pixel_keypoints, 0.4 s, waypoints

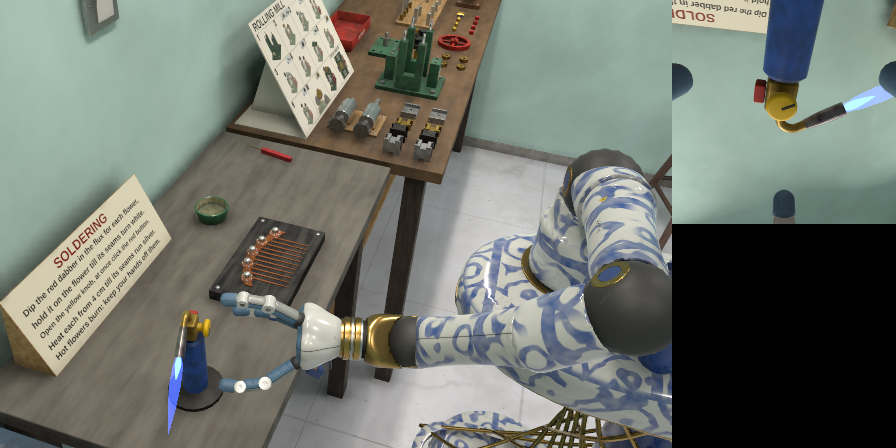R -142 150 913, -100 -6 -2, 0 29 -96, 126, tips 0 -69 147, 62 36 147, -62 35 147. Base. Camera 821, 6 -79 -61

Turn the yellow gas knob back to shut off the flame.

R480665500402631487388687516t500509500i485491500m515491500 B500500500
